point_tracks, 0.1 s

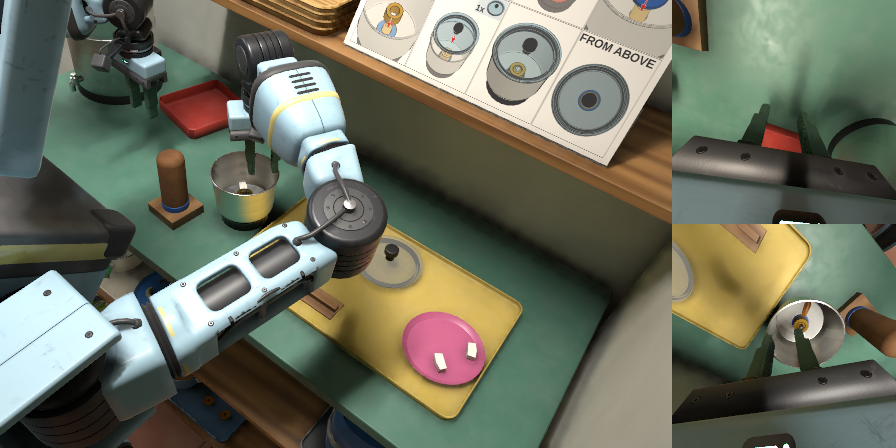R -127 -102 965, -11 69 72, -97 9 -23, 29. L -380 -233 1099, -12 70 71, -77 -52 38, 40. Base. Camera 1505, 12 -70 -71
0: (262.7, 106.3, 0.879)
1: (275.8, 163.5, 0.970)
2: (247.6, 165.3, 0.959)
10: (134.6, 49.5, 1.014)
11: (133.5, 98.7, 1.110)
12: (152.5, 111.9, 1.087)
base: (0.000, 0.000, 0.000)

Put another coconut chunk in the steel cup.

0: (284.7, 125.7, 0.860)
1: (296.9, 182.2, 0.952)
2: (266.5, 184.2, 0.940)
10: (134.8, 49.5, 1.014)
11: (133.7, 98.7, 1.110)
12: (152.7, 111.9, 1.087)
